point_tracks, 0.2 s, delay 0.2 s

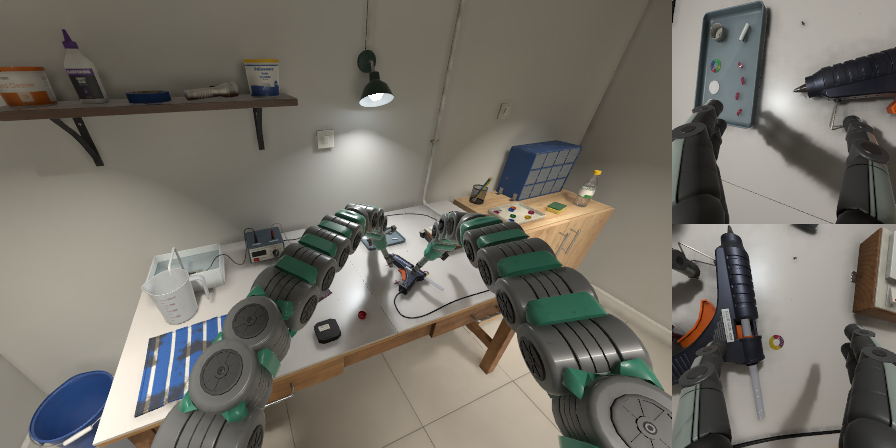R 360 143 1029, 4 48 88, 81 -53 25, 126, tips 0 -75 145, 12 74 147, -12 74 147. L 193 111 1120, 26 48 84, 40 73 -55, 126, tips 0 76 145, 12 -74 147, -12 -74 147. Camera 734, 0 -85 -53
0: (435.9, 247.3, 0.923)
1: (413.0, 270.2, 1.010)
2: (439.9, 249.1, 1.047)
3: (0.000, -0.075, 0.145)
4: (0.012, 0.074, 0.147)
5: (-0.012, 0.074, 0.147)
10: (376.6, 236.7, 1.020)
11: (389.0, 263.0, 1.080)
12: (372.1, 236.0, 1.160)
13: (0.000, 0.076, 0.145)
14: (0.012, -0.074, 0.147)
15: (-0.012, -0.074, 0.147)

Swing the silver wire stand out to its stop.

0: (435.3, 248.2, 0.924)
1: (412.9, 271.0, 1.012)
2: (439.6, 249.7, 1.048)
3: (0.000, -0.075, 0.146)
10: (373.6, 236.5, 1.012)
11: (386.1, 263.0, 1.073)
12: (369.5, 235.6, 1.153)
13: (0.000, 0.074, 0.146)
